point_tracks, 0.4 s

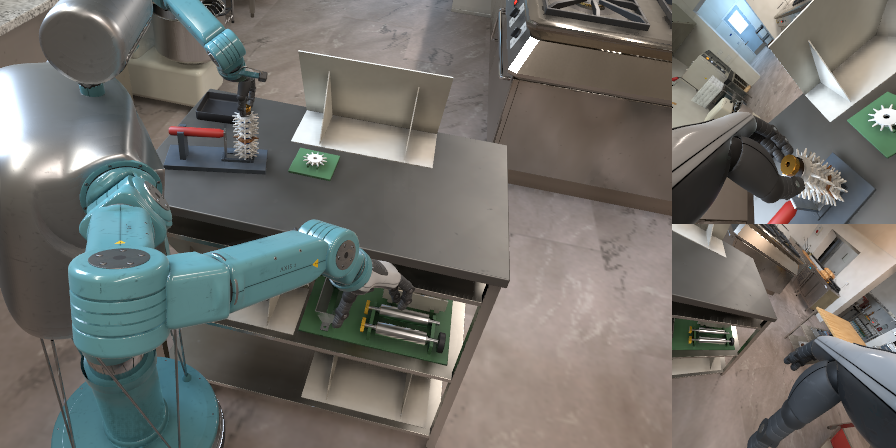R 55 143 923, -9 75 66, 88 -25 40, 96, tips 15 -12 123, 21 106 124, 4 106 125. L -233 -299 1420, -9 75 65, -11 65 -76, 32, tips 16 -23 124, 24 -71 126, 6 -70 125. Base. Camera 904, 9 -75 -66
0: (378.1, 258.0, 0.844)
1: (337.4, 320.3, 0.900)
2: (397.3, 298.5, 0.946)
3: (0.015, -0.012, 0.123)
4: (0.021, 0.106, 0.124)
5: (0.004, 0.106, 0.125)
10: (243.0, 61.7, 1.342)
11: (241.4, 110.9, 1.400)
12: (246.2, 101.0, 1.440)
13: (0.016, -0.023, 0.124)
14: (0.024, -0.071, 0.126)
15: (0.006, -0.070, 0.125)
base: (0.000, 0.000, 0.000)

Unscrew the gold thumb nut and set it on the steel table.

0: (378.1, 257.8, 0.844)
1: (337.4, 320.2, 0.900)
2: (397.3, 298.5, 0.946)
10: (242.4, 61.7, 1.342)
11: (233.5, 107.8, 1.409)
12: (252.8, 104.0, 1.432)
13: (0.015, -0.023, 0.124)
14: (0.024, -0.072, 0.126)
15: (0.006, -0.071, 0.125)
